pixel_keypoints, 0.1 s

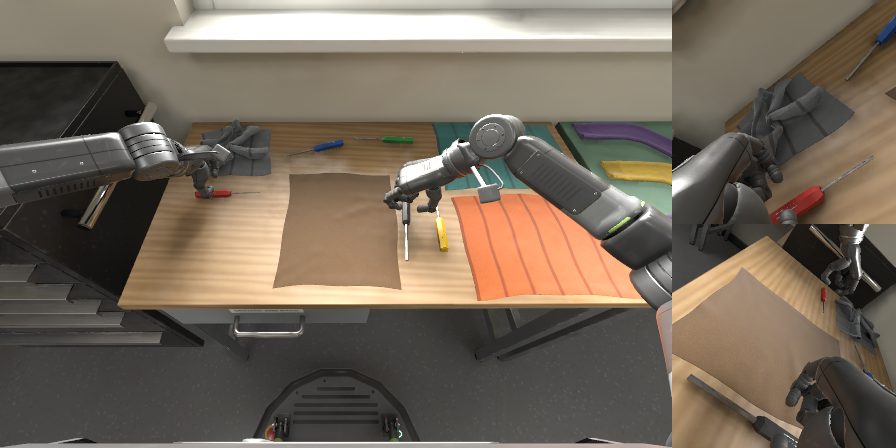R 157 -29 643, 0 56 83, -99 -9 7, 17, tips 17 25 107, 17 69 107, 6 44 75, -10 41 66, -22 40 60. L -281 -89 683, 0 56 83, 4 83 -56, 16, tips 17 -25 106, 17 -69 108, 6 -43 74, -10 -40 66, -21 -39 60. Base. Head 0 52. Camera 1335, 0 -56 -83

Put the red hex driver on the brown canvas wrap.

R584421503582480503562478503t501500499i500500500m500500500r500500500l500500500 L357381503376453500379431505t501500500i500500500m500500501r499500500l500500500 B500500500 E499500
